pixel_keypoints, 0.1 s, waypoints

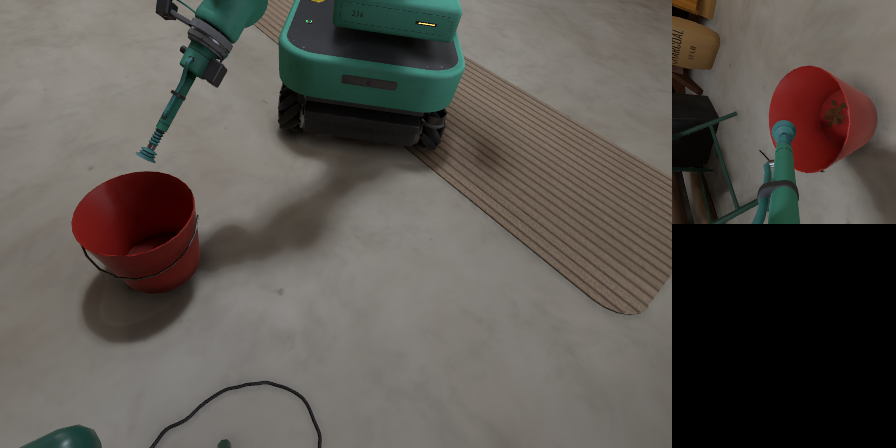R -320 -111 594, -51 85 8, -5 -13 99, 40. Camera 685, 10 -62 -78

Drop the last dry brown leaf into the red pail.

R351286492307376488323383489
